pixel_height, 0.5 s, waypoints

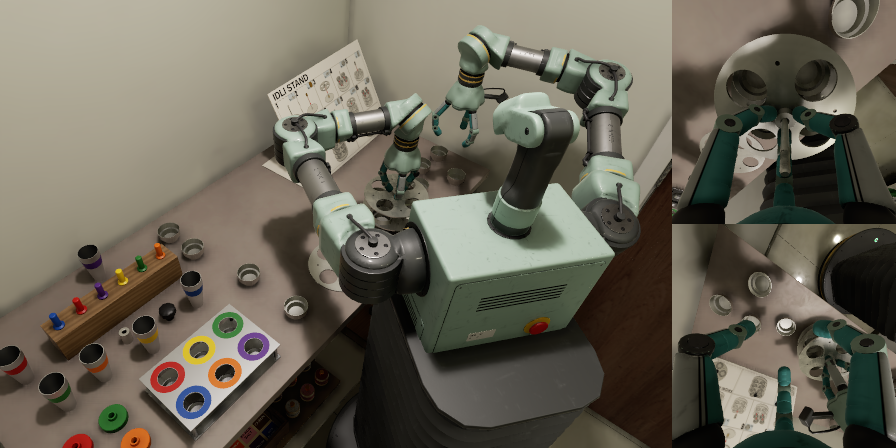R 350 754 1079, 0 100 0, -59 0 -80, 74, tips 0 -45 147, 39 23 146, -39 23 146. L 197 865 968, 0 100 1, 87 0 49, 22, tips 0 20 147, 17 -9 147, -16 -9 147. Base. Camera 969, 3 72 70, 100 -4 0

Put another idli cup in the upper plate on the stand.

R445143176500500500501t500500500i500500500m499501500 L399168177500500500551t500525500i523486500m477486500 B500500500
